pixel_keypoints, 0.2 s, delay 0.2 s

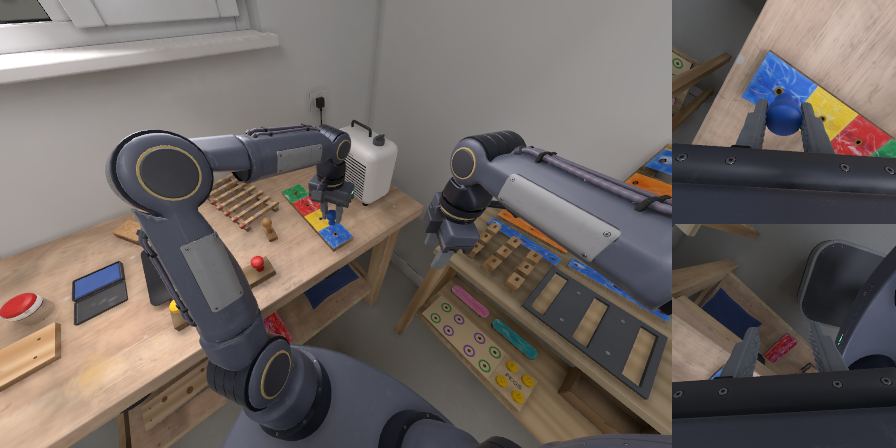R 209 59 477, 0 67 74, -5 74 -67, 50. L -12 -22 649, 0 68 74, -92 -30 27, 32. Base. Camera 575, 0 -67 -74

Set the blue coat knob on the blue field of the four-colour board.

R619480499 L498445539496492528502494542 B500500500
